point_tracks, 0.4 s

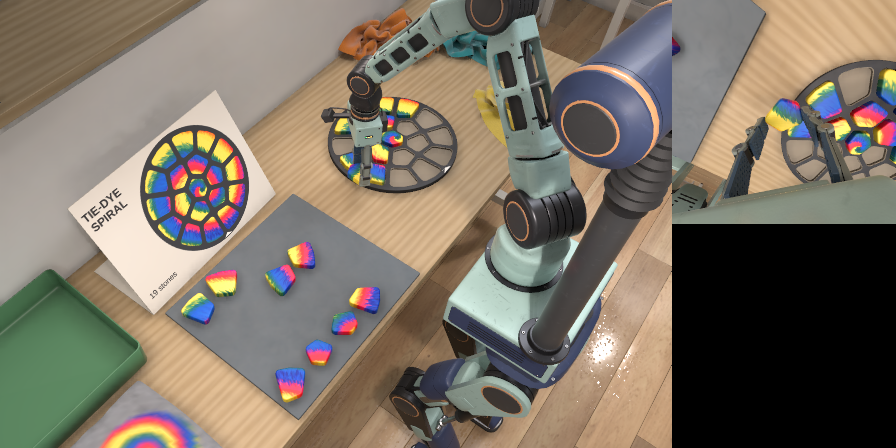R 62 -135 1529, -1 61 79, -19 -78 59, 59. Base. Camera 1224, 0 -60 -80
0: (362.6, 131.5, 1.434)
1: (364.1, 179.4, 1.506)
2: (357.0, 155.5, 1.553)
base: (0.000, 0.000, 0.000)

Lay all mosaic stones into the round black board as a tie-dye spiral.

0: (393.3, 113.6, 1.472)
1: (385.4, 160.2, 1.546)
2: (393.7, 138.9, 1.590)
